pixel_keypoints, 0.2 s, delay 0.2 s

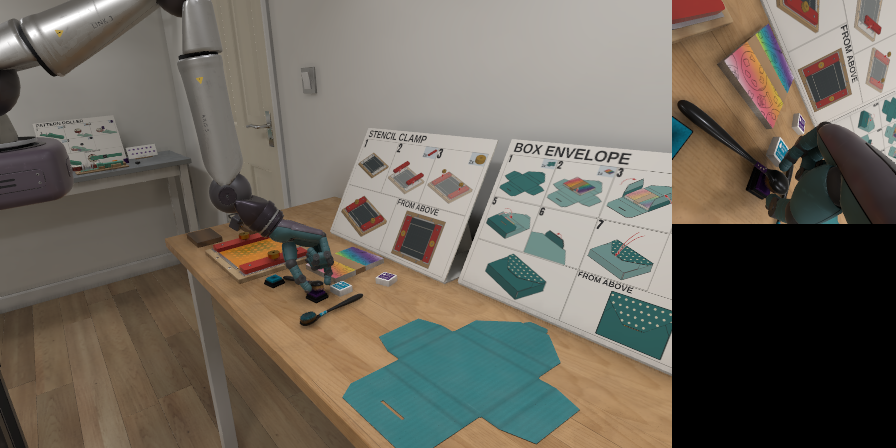R -37 113 885, 33 94 -11, 83 -24 51, 17, tips 15 25 124, 15 69 125, 6 44 74, -10 40 66, -21 39 60. Base. Camera 419, -8 -94 -32

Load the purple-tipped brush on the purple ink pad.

R460499500474588503486582498t500507500i500495500m500500500r500500499l500500500 B500500500
